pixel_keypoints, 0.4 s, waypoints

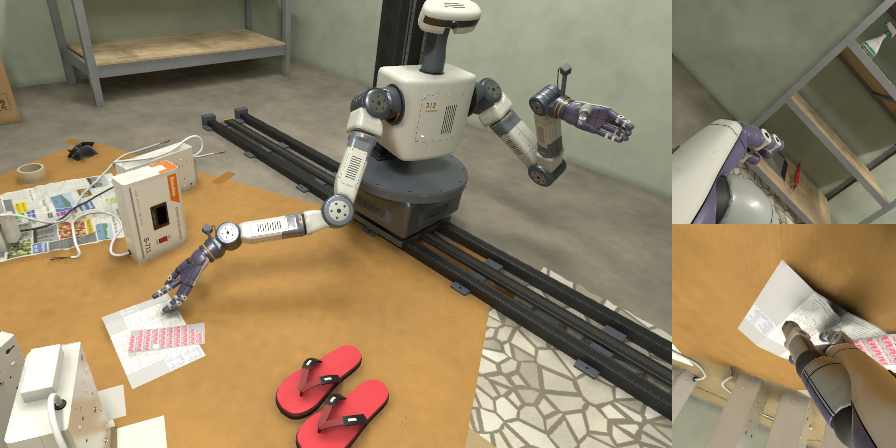R -489 140 1224, -80 7 -60, -18 92 34, 19, tips 56 104 74, 23 118 119, 5 157 95, -17 145 97, -40 123 85. L 694 -253 1159, -17 59 -79, -98 -12 13, 96, tips 15 12 123, 21 -106 124, 4 -106 125, -13 -107 122, -28 -104 102. Base. Camera 962, 7 -83 -55

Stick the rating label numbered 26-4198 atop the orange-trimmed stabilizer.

R364566500321563499321586502t500500500i500500500m500501500r500500500l500500500 L753326500 B500500500
